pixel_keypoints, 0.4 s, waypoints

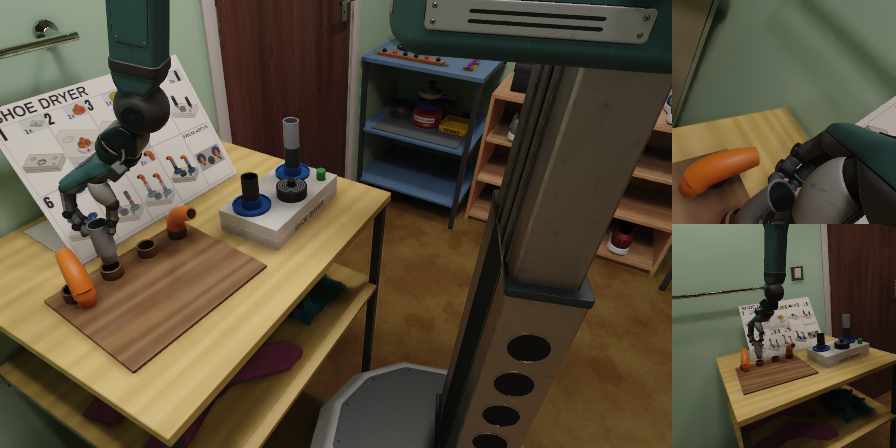R -398 5 767, -3 84 54, -99 -9 9, 25, tips 15 26 124, 24 65 126, 6 66 125. Base. Camera 577, 2 -81 -59

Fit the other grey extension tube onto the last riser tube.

R326309534345414530331409534t503532487i497481493m500484493
